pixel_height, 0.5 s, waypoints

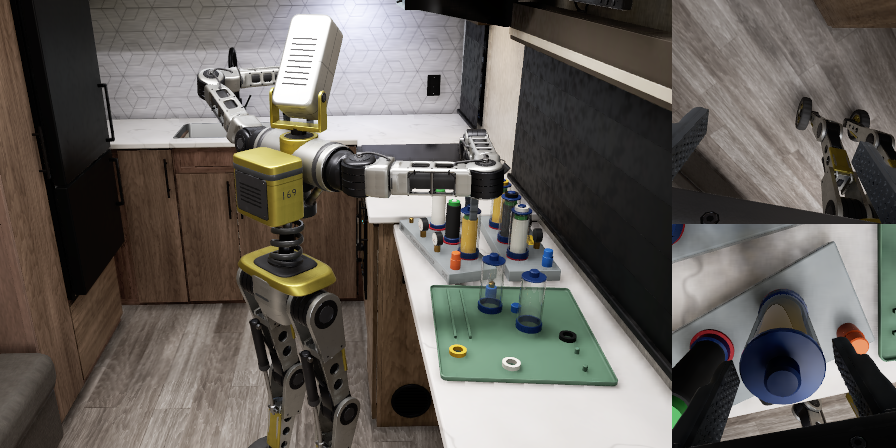R 377 680 1743, 0 100 0, -2 0 -100, 72. L -136 566 2191, 0 100 0, 68 0 -74, 110. Base. Camera 862, -1 38 93, 100 1 0

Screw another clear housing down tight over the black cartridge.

R476201228500477500500 L298134295
